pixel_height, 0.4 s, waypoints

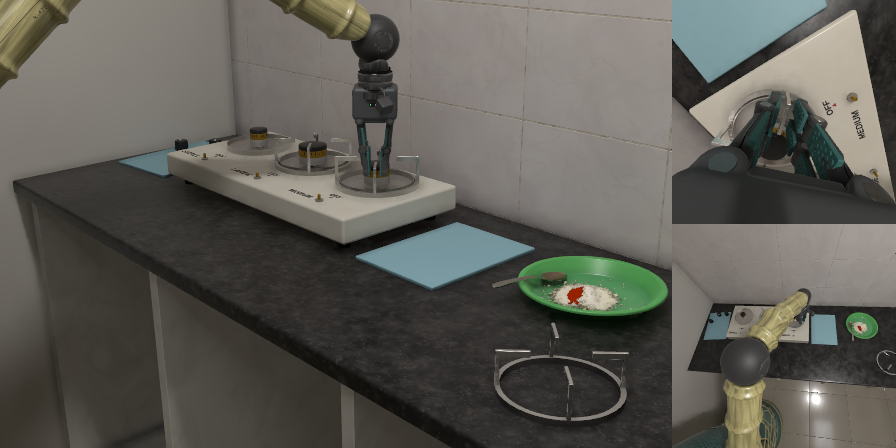R 63 466 1631, -1 100 0, -100 -1 10, 18. Base. Camera 597, -1 34 94, 100 2 0

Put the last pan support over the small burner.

R374157142500500500499 B501500500
